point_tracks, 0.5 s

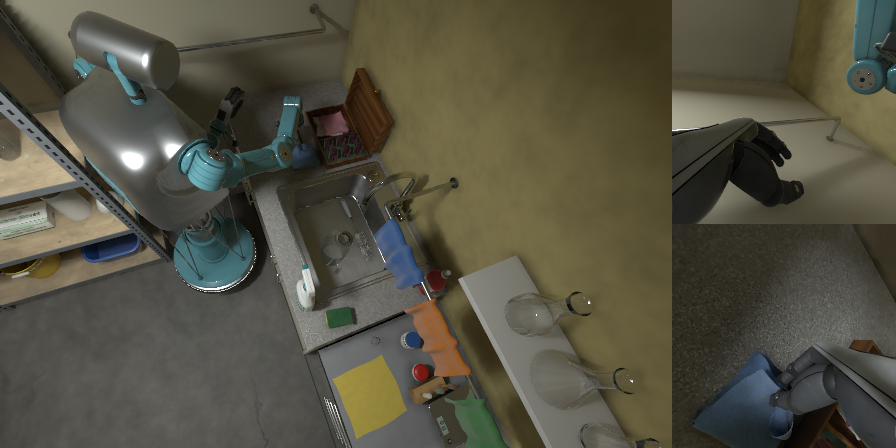R -164 -351 1499, 25 84 48, -25 -43 87, 0, tips 16 39 125, 23 51 126, 4 48 126. L -393 -523 1362, 45 -73 51, -20 47 86, 34, tips 15 -22 124, 21 -71 126, 4 -71 126. Base. Camera 1278, 15 -39 -91
0: (290.8, 119.7, 1.441)
1: (299.4, 146.3, 1.490)
2: (298.7, 145.4, 1.508)
3: (0.016, 0.039, 0.125)
4: (0.023, 0.051, 0.126)
5: (0.004, 0.048, 0.126)
10: (221.7, 112.6, 1.301)
11: (240.1, 101.4, 1.385)
12: (239.6, 91.0, 1.339)
13: (0.015, -0.022, 0.124)
14: (0.021, -0.071, 0.126)
15: (0.004, -0.071, 0.126)
base: (0.000, 0.000, 0.000)

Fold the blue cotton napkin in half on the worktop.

0: (290.9, 119.6, 1.437)
1: (299.8, 146.6, 1.482)
2: (298.7, 145.0, 1.509)
3: (0.015, 0.030, 0.124)
4: (0.021, 0.062, 0.126)
5: (0.004, 0.064, 0.126)
13: (0.015, -0.023, 0.124)
15: (0.004, -0.070, 0.126)
